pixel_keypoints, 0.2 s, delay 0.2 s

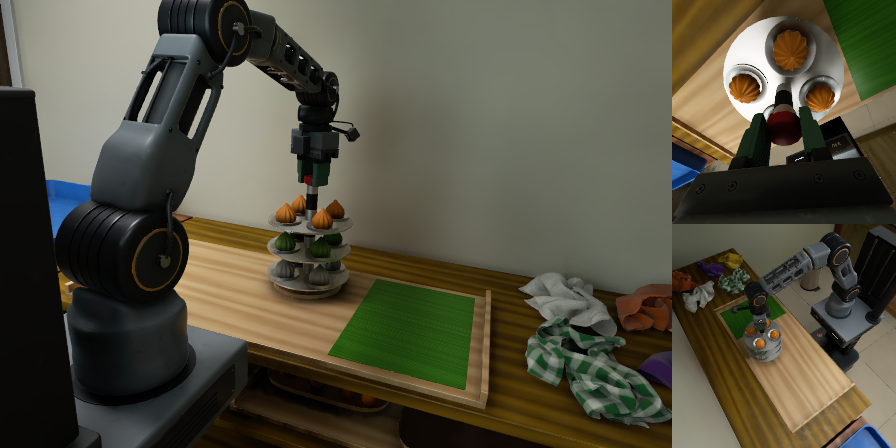R -50 -99 973, -6 95 30, 72 25 -65, 35. Base. Camera 466, 7 -95 -30

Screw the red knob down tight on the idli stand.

R479349500478431504475437496 B500500500
